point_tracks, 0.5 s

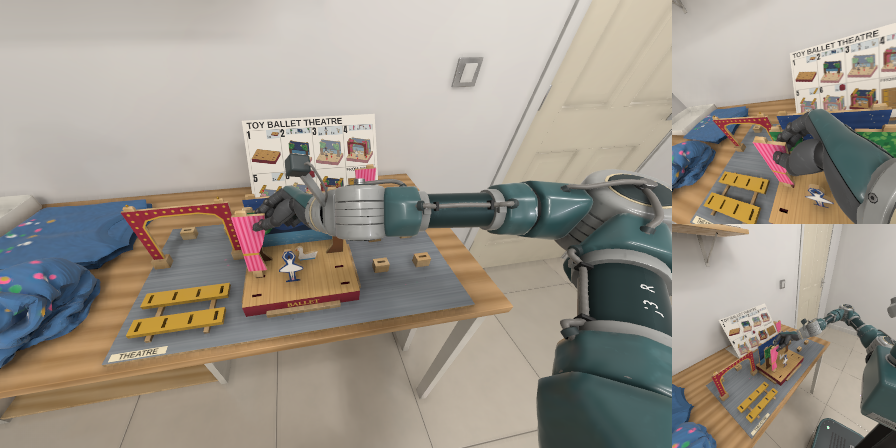R -145 -1 468, -81 48 33, -11 -68 73, 1, tips 17 39 124, 24 56 125, 7 55 126, -10 43 56, -22 42 51. Base. Head -17 40. Camera 500, 0 -77 -64
0: (308.0, 189.5, 0.429)
1: (258.7, 226.2, 0.460)
2: (260.0, 218.8, 0.476)
3: (0.017, 0.039, 0.124)
4: (0.024, 0.056, 0.125)
5: (0.007, 0.055, 0.126)
6: (-0.010, 0.043, 0.056)
7: (-0.022, 0.042, 0.051)
base: (0.000, 0.000, 0.000)
head: (-0.296, 0.692)

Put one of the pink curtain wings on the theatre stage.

0: (308.7, 188.4, 0.429)
1: (259.4, 225.8, 0.459)
2: (260.1, 218.6, 0.473)
3: (0.017, 0.052, 0.119)
4: (0.022, 0.048, 0.123)
5: (0.006, 0.047, 0.121)
6: (-0.010, 0.043, 0.055)
7: (-0.021, 0.041, 0.051)
head: (-0.294, 0.692)
